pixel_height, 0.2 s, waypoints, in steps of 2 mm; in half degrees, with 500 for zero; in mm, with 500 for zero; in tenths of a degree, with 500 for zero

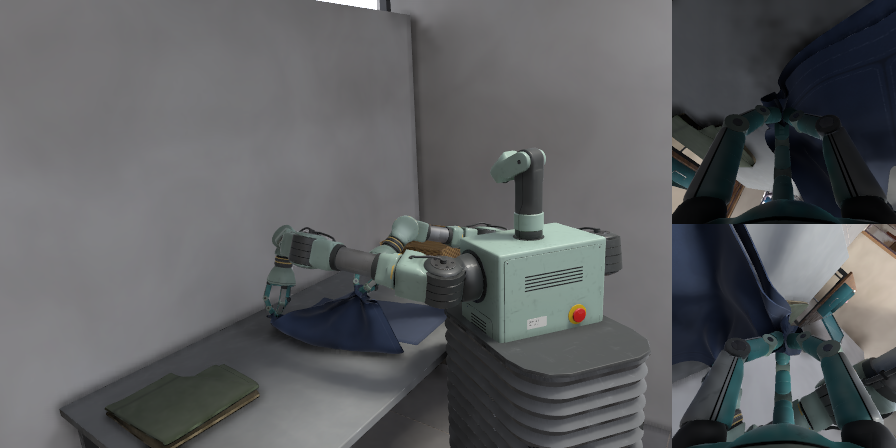R 31 514 1306, -63 57 -53, -31 -80 -51, 1, tips 0 -8 146, 5 6 145, -9 4 145. L -244 629 1461, -22 95 -20, 59 29 75, 2, tips 0 6 146, 8 -6 146, -8 -8 146. Base. Camera 1492, -2 24 97, 100 8 0

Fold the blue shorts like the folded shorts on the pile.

R363286494499499499541t500531476i466477463m536482465 L278306437494500507543t500467474i464523463m537524462 B500500500
